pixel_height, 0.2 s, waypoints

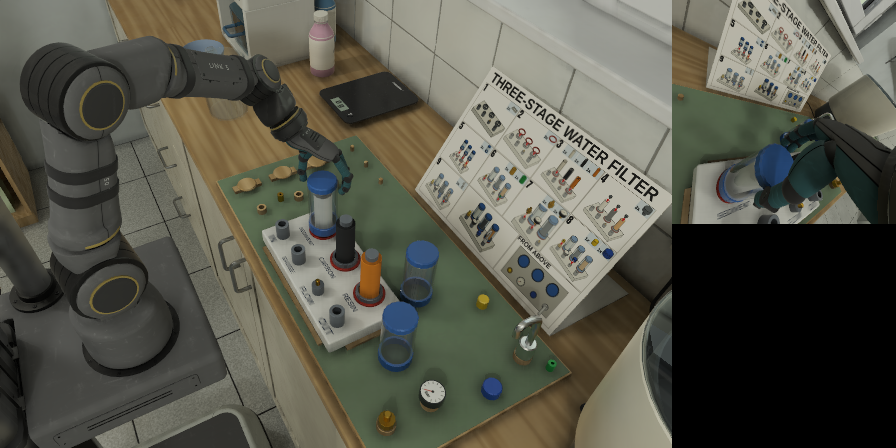R -26 652 728, 0 100 -1, 94 0 -35, 64, tips 12 1 105, 18 78 106, 3 78 105. Base. Camera 822, 0 72 69, 100 1 0

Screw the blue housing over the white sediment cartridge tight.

R321180170501434500501t500500500i500500500m500500500 B500500500
